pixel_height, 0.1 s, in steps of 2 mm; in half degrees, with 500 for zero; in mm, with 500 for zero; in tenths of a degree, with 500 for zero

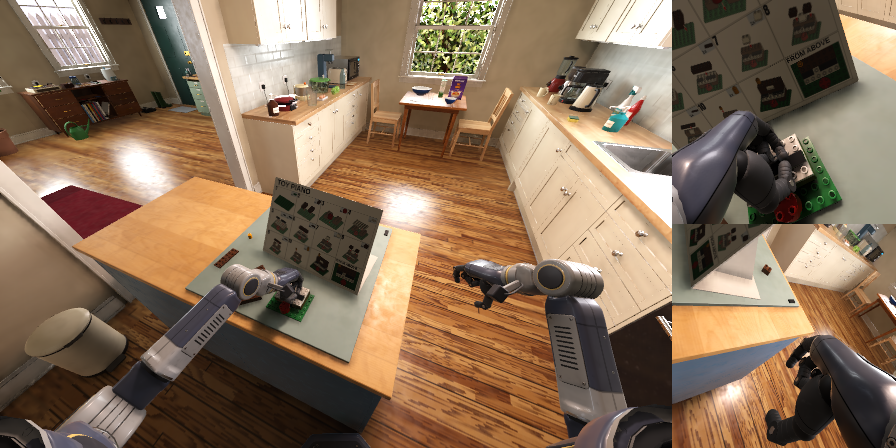R 354 540 334, 0 100 0, -31 0 95, 40, tips 15 9 116, 15 84 117, 6 44 75, -10 40 66, -22 39 59. L -126 645 388, 19 98 -7, -38 0 -92, 0, tips 17 -37 107, 19 -51 108, 6 -43 74, -10 -41 66, -21 -39 60. Base. Camera 1555, 0 66 75, 100 0 0

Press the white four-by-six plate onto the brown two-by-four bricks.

R466291507500500500501t500500500m500500500r500500500l500500500 L296295452t500496500i500501500m500500500r500500500l500500500 B500500500
